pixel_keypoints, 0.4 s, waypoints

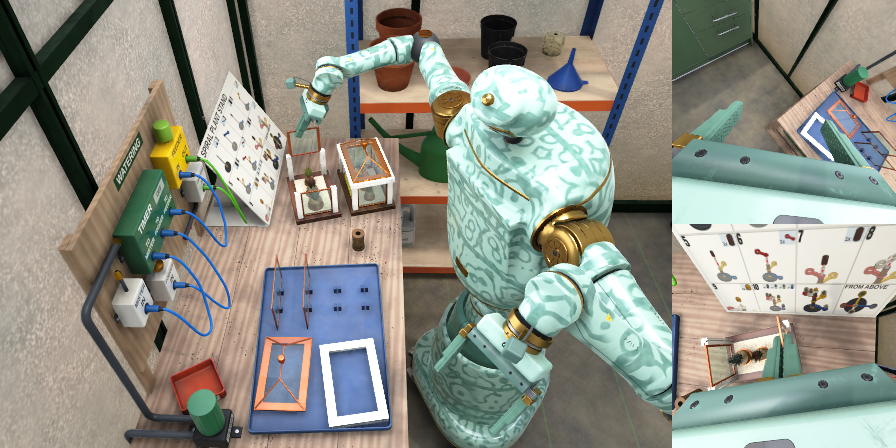R -111 -273 1634, -45 70 56, -21 -69 70, 2. L 205 261 840, -52 78 36, -58 -63 51, 110. Base. Camera 1154, -5 -70 -71

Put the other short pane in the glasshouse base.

R480326513464375514464372510 B500500500
